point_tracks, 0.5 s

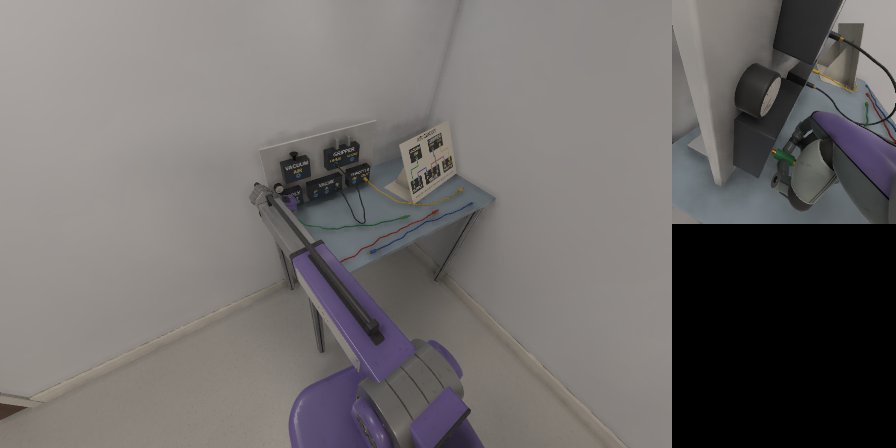R -223 -65 1079, -17 46 87, 86 -37 36, 0, tips 17 36 105, 19 57 102, 7 32 69, -8 29 64, -17 31 56. Base. Camera 775, 0 -70 -72
0: (286.5, 194.4, 0.975)
1: (284.8, 209.8, 1.076)
2: (288.8, 208.3, 1.083)
3: (0.017, 0.036, 0.105)
4: (0.019, 0.057, 0.102)
5: (0.007, 0.032, 0.069)
6: (-0.008, 0.029, 0.064)
7: (-0.017, 0.031, 0.056)
base: (0.000, 0.000, 0.000)

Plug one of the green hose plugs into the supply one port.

0: (284.9, 193.3, 0.983)
1: (283.3, 208.7, 1.084)
2: (287.4, 207.2, 1.091)
3: (0.020, 0.058, 0.088)
4: (0.023, 0.039, 0.089)
6: (-0.008, 0.029, 0.063)
7: (-0.016, 0.031, 0.057)
